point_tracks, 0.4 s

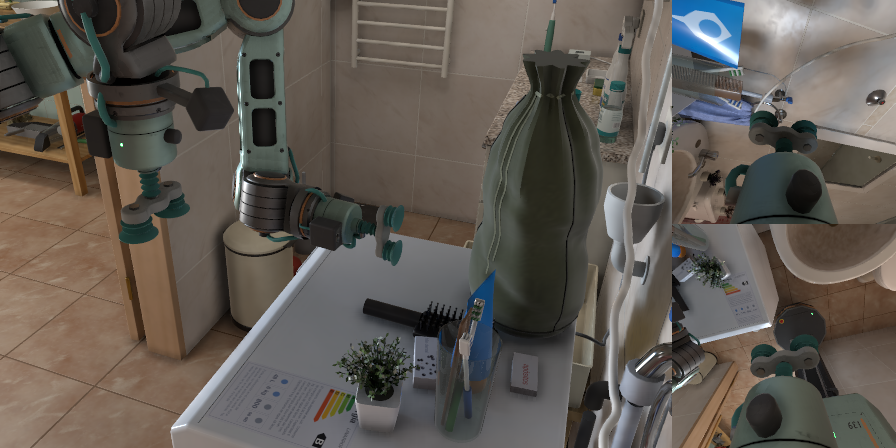R -160 -2 552, -1 87 49, -37 45 -81, 40. L 75 14 752, 87 23 -43, -1 -88 -48, 40. Camera 638, 0 -87 -49
0: (134.4, 88.0, 0.494)
1: (174.5, 206.0, 0.577)
2: (133.5, 236.5, 0.528)
10: (311.5, 212.7, 0.803)
11: (398.0, 213.0, 0.737)
12: (395.9, 256.2, 0.766)

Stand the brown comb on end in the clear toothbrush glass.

done
